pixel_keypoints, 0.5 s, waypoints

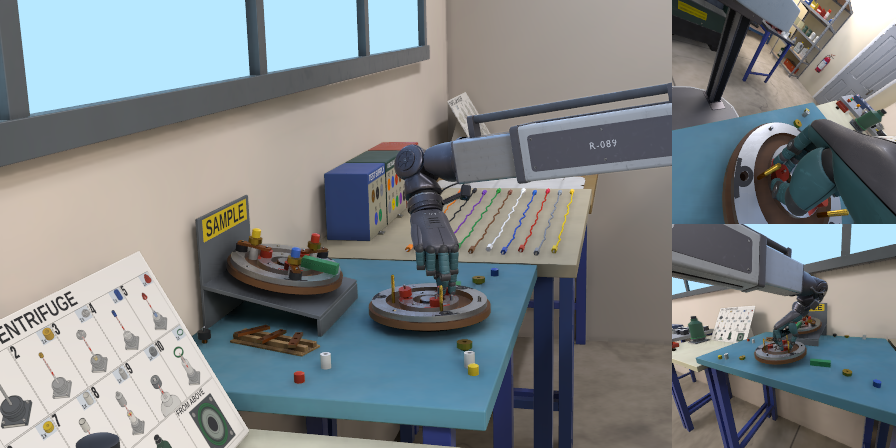R 192 110 1675, 5 98 20, 16 19 -97, 14, tips 14 32 121, 24 60 122, 5 62 122, -8 28 65, -17 31 57. Base. Camera 1369, -4 -98 -21

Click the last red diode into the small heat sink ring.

R605493500604588502609596499t500499500i500501500m500501500r500500499l501499502
